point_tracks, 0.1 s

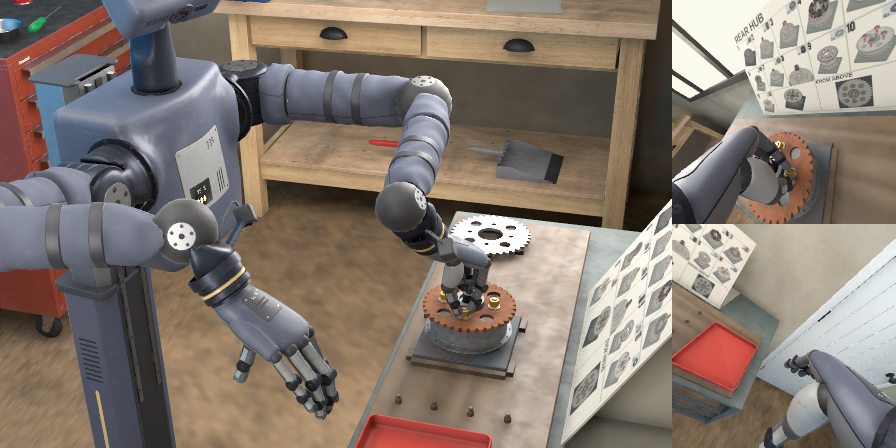R -61 190 1167, 3 88 48, 91 17 -38, 96, tips 15 -12 123, 21 106 124, 4 106 125, -13 107 122, -28 104 102. L 202 129 1544, 4 88 47, -90 23 -36, 1, tips 14 -35 124, 16 -57 126, 6 -44 68, -10 -40 60, -21 -40 55. Base. Camera 1826, -4 -88 -48
0: (277.3, 298.7, 1.109)
1: (240.8, 372.9, 1.189)
2: (328.1, 395.9, 1.144)
3: (0.015, -0.012, 0.123)
4: (0.021, 0.106, 0.124)
5: (0.004, 0.106, 0.125)
6: (-0.013, 0.107, 0.122)
7: (-0.028, 0.104, 0.102)
10: (466.0, 238.5, 1.487)
11: (458.5, 307.3, 1.540)
12: (469.9, 303.8, 1.547)
13: (0.014, -0.035, 0.124)
14: (0.016, -0.057, 0.126)
15: (0.006, -0.044, 0.068)
16: (-0.010, -0.040, 0.060)
17: (-0.021, -0.040, 0.055)
base: (0.000, 0.000, 0.000)

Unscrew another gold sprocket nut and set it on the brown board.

0: (276.1, 298.9, 1.108)
1: (239.9, 373.1, 1.187)
2: (327.2, 396.0, 1.143)
10: (465.9, 238.4, 1.486)
11: (460.0, 307.9, 1.537)
12: (467.3, 302.3, 1.550)
13: (0.018, -0.049, 0.120)
14: (0.019, -0.043, 0.120)
15: (0.006, -0.044, 0.065)
16: (-0.010, -0.040, 0.058)
17: (-0.021, -0.040, 0.053)
